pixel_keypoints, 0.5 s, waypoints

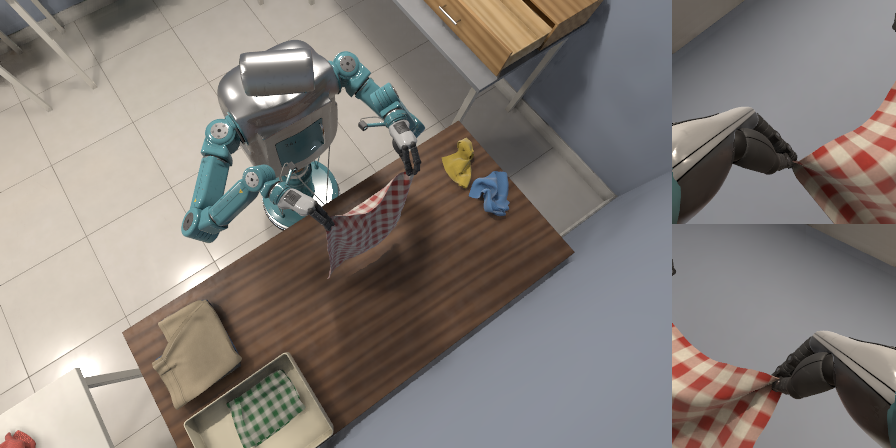R -21 1 973, 66 60 45, 44 18 -88, 0, tips 14 41 125, 22 48 125, 6 48 126. L 208 -148 1020, 29 88 38, -24 -32 92, 0, tips 11 -43 124, 20 -45 124, 4 -49 126. Base. Camera 1487, 0 -29 -96

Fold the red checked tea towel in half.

R459456500489497499492499499t504527488i496483492m498489494 L562356500570418499573420499t507473488i499514493m501509495 B398475501
